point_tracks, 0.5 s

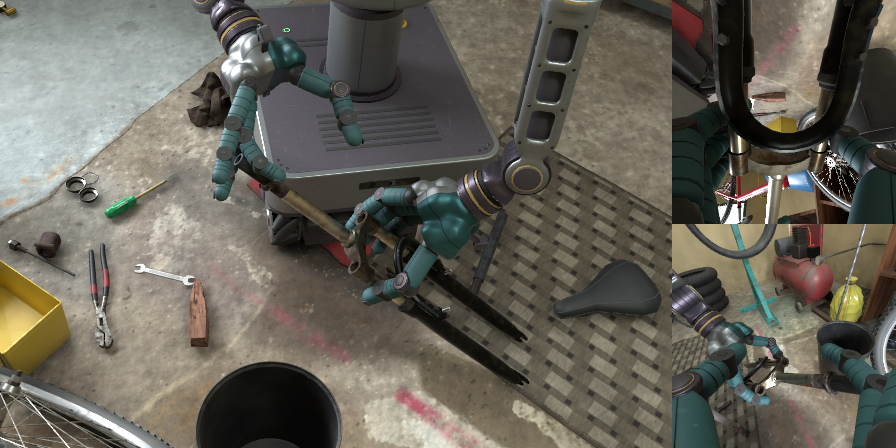R -39 -123 1233, 50 84 -23, -86 44 -26, 120, tips 0 -76 232, 37 164 206, 0 73 234, -37 165 206. L 69 70 1389, -71 48 52, 3 75 -66, 112, tips 0 76 232, 37 -60 234, 0 -64 234, -37 -74 234. Camera 1402, 7 -64 -76
0: (277.5, 93.2, 1.261)
1: (347.3, 132.8, 1.251)
2: (275.1, 167.4, 1.215)
3: (0.000, -0.076, 0.232)
4: (0.037, 0.164, 0.206)
5: (0.000, 0.073, 0.234)
6: (-0.037, 0.165, 0.206)
10: (419.9, 230.0, 1.327)
11: (373.7, 288.3, 1.346)
12: (369.4, 233.7, 1.432)
13: (0.000, 0.076, 0.232)
14: (0.037, -0.060, 0.234)
15: (0.000, -0.064, 0.234)
16: (-0.037, -0.074, 0.234)

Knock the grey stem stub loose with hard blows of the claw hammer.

0: (287.9, 100.6, 1.271)
1: (357.2, 140.0, 1.262)
2: (285.8, 174.6, 1.226)
5: (0.000, 0.073, 0.235)
6: (-0.037, 0.166, 0.204)
10: (421.0, 228.5, 1.323)
11: (374.5, 283.6, 1.348)
12: (370.3, 234.5, 1.424)
13: (0.000, 0.054, 0.230)
14: (0.037, -0.056, 0.234)
15: (0.000, -0.056, 0.233)
16: (-0.037, -0.060, 0.234)
